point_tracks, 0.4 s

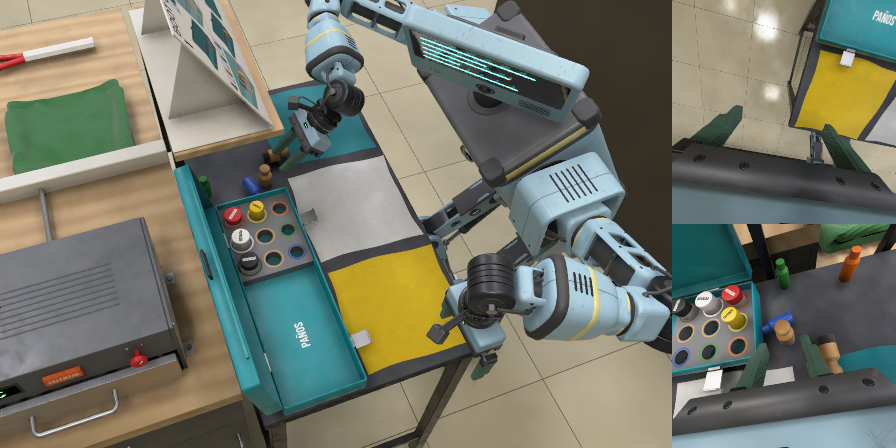R -126 -153 1536, -69 59 41, -37 -78 50, 44. L 218 205 1140, -5 56 83, -35 -79 51, 110. Base. Camera 1278, 5 -56 -83
0: (315.8, 123.5, 1.486)
1: (285.4, 167.5, 1.520)
2: (276.3, 147.4, 1.552)
10: (476.6, 310.3, 1.041)
11: (444.7, 309.4, 1.173)
12: (478.5, 375.4, 1.107)
base: (0.000, 0.000, 0.000)

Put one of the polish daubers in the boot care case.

0: (314.0, 125.1, 1.489)
1: (283.8, 169.2, 1.522)
2: (274.7, 149.0, 1.554)
10: (476.6, 310.3, 1.041)
11: (444.7, 309.4, 1.173)
12: (478.4, 375.5, 1.107)
